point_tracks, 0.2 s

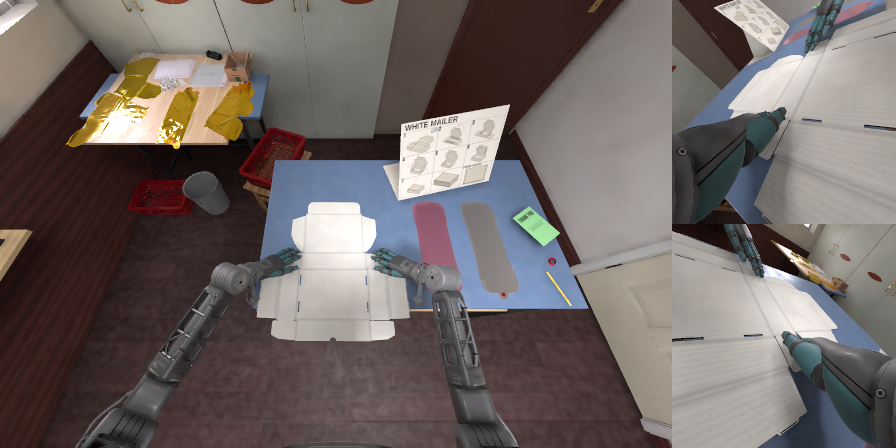R 207 189 810, 0 52 86, -66 -64 38, 30, tips 55 104 74, 27 143 98, 5 154 101, -17 145 97. L -206 187 811, -1 51 86, -66 64 -38, 30, tips 55 -104 74, 27 -144 97, 4 -153 102, -18 -145 97. Base. Head 0 64. Camera 1586, 0 -44 -90
0: (400.8, 263.4, 0.708)
1: (397.6, 280.4, 0.801)
2: (387.2, 270.4, 0.820)
3: (0.055, 0.104, 0.074)
4: (0.027, 0.143, 0.098)
5: (0.005, 0.154, 0.101)
6: (-0.017, 0.145, 0.097)
10: (269.9, 263.0, 0.708)
11: (272.7, 279.8, 0.802)
12: (283.2, 269.7, 0.821)
13: (0.055, -0.104, 0.074)
14: (0.027, -0.144, 0.097)
15: (0.004, -0.153, 0.102)
16: (-0.018, -0.145, 0.097)
base: (0.000, 0.000, 0.000)
head: (-0.001, 1.115)

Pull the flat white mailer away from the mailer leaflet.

0: (403.1, 261.9, 0.698)
1: (399.7, 279.4, 0.791)
2: (389.3, 269.5, 0.810)
4: (0.027, 0.145, 0.096)
5: (0.004, 0.150, 0.105)
10: (268.1, 261.5, 0.700)
11: (271.0, 278.7, 0.793)
12: (281.3, 269.0, 0.812)
14: (0.027, -0.144, 0.096)
15: (0.006, -0.149, 0.107)
